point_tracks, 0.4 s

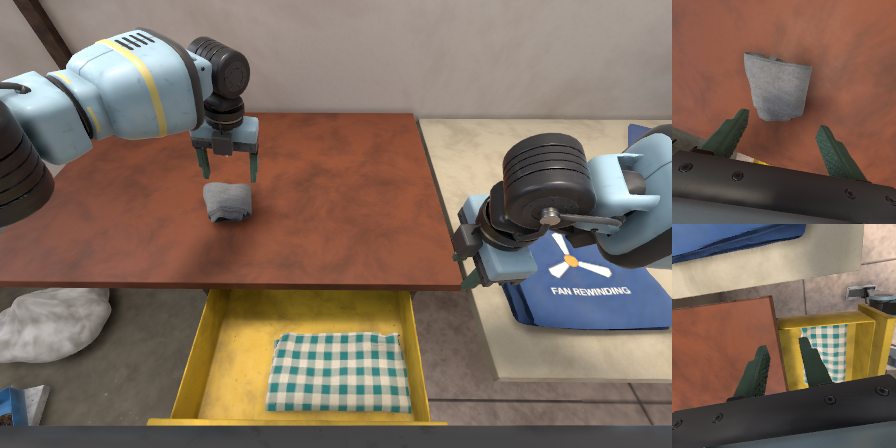R 203 70 465, 0 53 85, 7 84 -53, 36. L -217 -104 611, -18 65 74, 98 6 18, 81. Base. Head 0 50. Camera 1342, 0 -64 -77
0: (500.6, 228.2, 0.363)
1: (459.2, 251.7, 0.480)
2: (470.2, 285.0, 0.450)
10: (223.5, 119.3, 0.523)
11: (254.8, 174.7, 0.620)
12: (203.1, 170.3, 0.602)
base: (0.000, 0.000, 0.000)
head: (-0.001, 0.872)

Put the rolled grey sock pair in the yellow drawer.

0: (500.8, 228.3, 0.363)
1: (459.2, 251.7, 0.480)
2: (470.2, 285.0, 0.450)
10: (232.1, 146.8, 0.569)
11: (259.9, 194.3, 0.666)
12: (211.8, 191.7, 0.646)
